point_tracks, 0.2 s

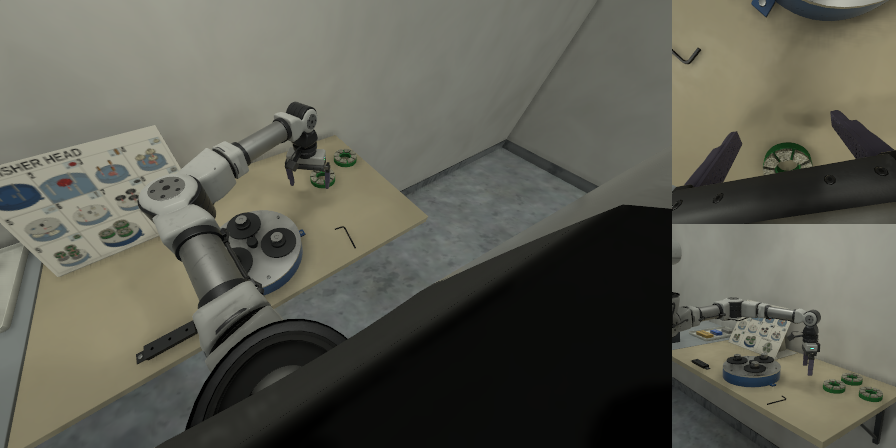R -89 -139 759, 0 61 79, -99 -10 8, 110. Base. Camera 604, 0 -61 -79
0: (304.9, 151.3, 0.664)
1: (327.7, 183.7, 0.754)
2: (290.0, 180.4, 0.764)
base: (0.000, 0.000, 0.000)

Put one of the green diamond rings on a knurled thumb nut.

0: (311.4, 147.3, 0.703)
1: (332.2, 177.4, 0.797)
2: (295.9, 176.1, 0.800)
